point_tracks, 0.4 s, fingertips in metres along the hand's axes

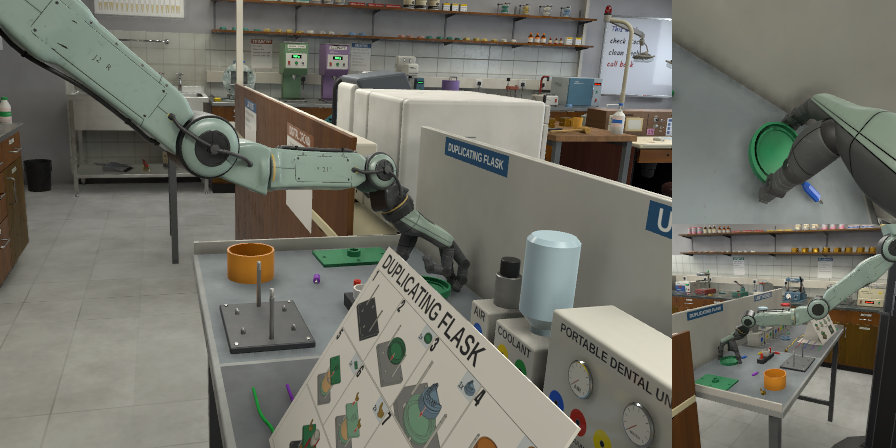R 180 119 1337, -4 97 26, 99 0 15, 112, tips 19 -10 148, 31 120 151, 8 122 150, -13 48 80. Base. Camera 465, 3 -97 -25
0: (427.8, 224.5, 1.306)
1: (391.8, 281.9, 1.326)
2: (454.5, 280.8, 1.347)
3 thumb: (0.019, -0.010, 0.148)
4 index: (0.031, 0.120, 0.151)
5 middle: (0.008, 0.122, 0.150)
6 ring: (-0.013, 0.048, 0.080)
base: (0.000, 0.000, 0.000)

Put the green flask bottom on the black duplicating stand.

0: (427.8, 224.5, 1.306)
1: (394.3, 281.8, 1.327)
2: (452.2, 280.8, 1.346)
3 thumb: (0.019, -0.007, 0.149)
4 index: (0.031, 0.121, 0.150)
5 middle: (0.008, 0.116, 0.150)
6 ring: (-0.013, 0.048, 0.081)
